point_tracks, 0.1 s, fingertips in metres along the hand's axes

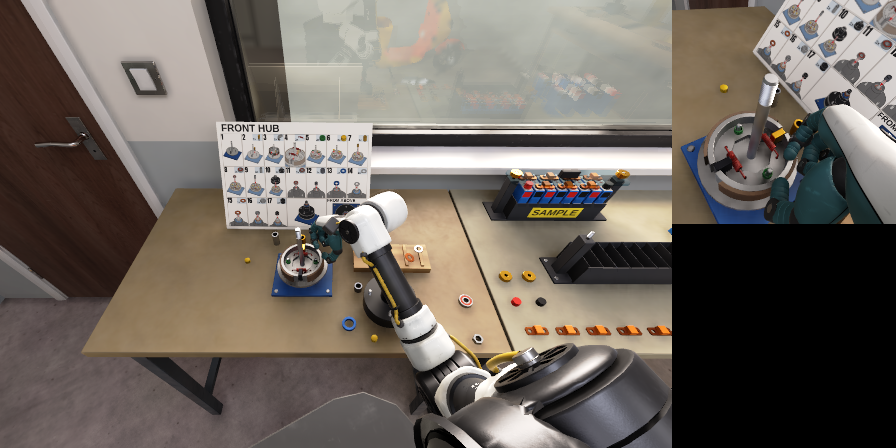R -38 72 709, -29 78 55, -56 -60 57, 9, tips 18 30 106, 18 65 108, 6 43 74, -10 40 66, -22 39 59. Base. Head -27 46. Camera 653, 0 -69 -73
0: (333.6, 213.0, 0.643)
1: (322.5, 257.0, 0.700)
2: (316.1, 249.0, 0.717)
3 thumb: (0.018, 0.030, 0.106)
4 index: (0.018, 0.065, 0.108)
5 middle: (0.006, 0.043, 0.074)
6 ring: (-0.010, 0.040, 0.066)
7 little: (-0.022, 0.039, 0.059)
base: (0.000, 0.000, 0.000)
head: (-0.472, 0.804)

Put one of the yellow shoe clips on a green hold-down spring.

0: (348.8, 215.2, 0.629)
1: (333.4, 257.9, 0.691)
2: (328.6, 248.1, 0.711)
3 thumb: (0.018, 0.029, 0.106)
7 little: (-0.021, 0.039, 0.059)
